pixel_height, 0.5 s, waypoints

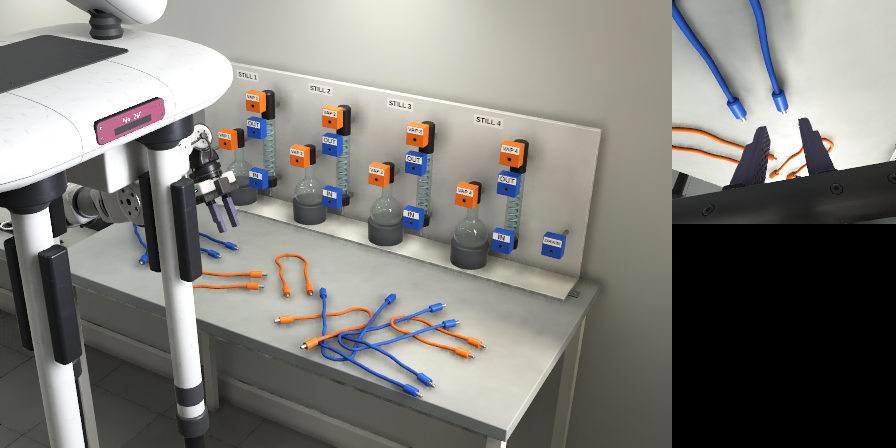R -258 934 1881, 34 89 -29, 63 1 78, 32. Base. Camera 999, 0 44 90, 100 -1 0

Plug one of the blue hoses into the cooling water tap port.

R229243013501500501500 B500500500
